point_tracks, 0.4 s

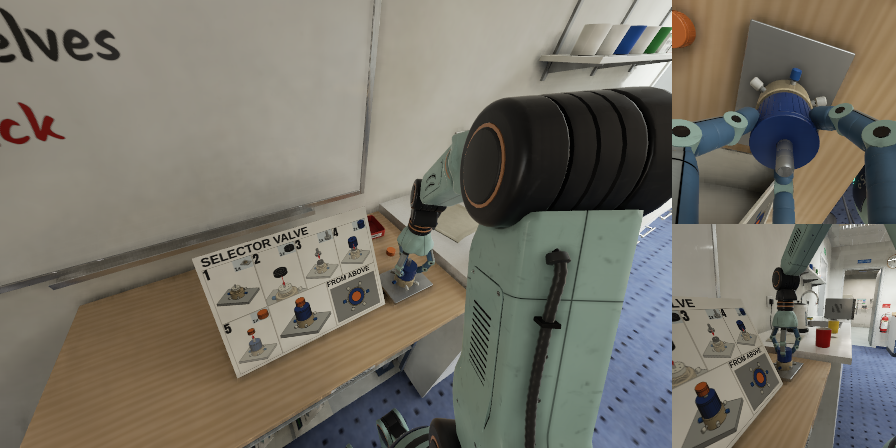R 218 129 681, 0 78 62, 22 61 -76, 46, tips 0 -31 146, 27 16 146, -28 16 146. Base. Camera 609, 0 -78 -63
0: (415.6, 236.1, 0.606)
1: (401.8, 257.6, 0.706)
2: (412.0, 274.0, 0.656)
3: (0.000, -0.031, 0.146)
4: (0.027, 0.016, 0.146)
5: (-0.028, 0.016, 0.146)
base: (0.000, 0.000, 0.000)

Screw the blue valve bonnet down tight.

0: (415.9, 235.5, 0.605)
1: (403.7, 257.0, 0.706)
2: (410.4, 273.8, 0.654)
3: (0.000, -0.033, 0.146)
4: (0.029, 0.016, 0.146)
5: (-0.030, 0.016, 0.146)
